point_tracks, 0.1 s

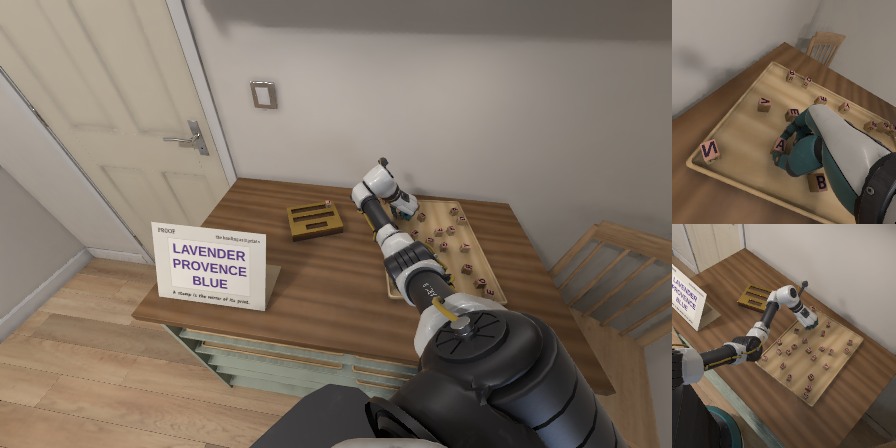R 233 -36 894, 0 52 86, 100 5 -3, 8, tips 15 31 124, 15 64 125, 7 44 70, -10 40 62, -21 39 56. Base. Head -40 42. Camera 1470, 2 -72 -69
0: (407.5, 192.5, 0.791)
1: (395.2, 212.8, 0.895)
2: (403.1, 213.2, 0.894)
3: (0.015, 0.031, 0.124)
4: (0.015, 0.064, 0.125)
5: (0.007, 0.044, 0.070)
6: (-0.010, 0.040, 0.062)
7: (-0.021, 0.039, 0.056)
base: (0.000, 0.000, 0.000)
head: (-0.698, 0.740)

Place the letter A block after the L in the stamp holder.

0: (408.1, 190.3, 0.785)
1: (396.9, 211.1, 0.888)
2: (402.5, 211.4, 0.888)
3: (0.016, 0.046, 0.119)
4: (0.017, 0.050, 0.120)
5: (0.007, 0.044, 0.067)
6: (-0.010, 0.040, 0.059)
7: (-0.020, 0.039, 0.055)
head: (-0.695, 0.739)
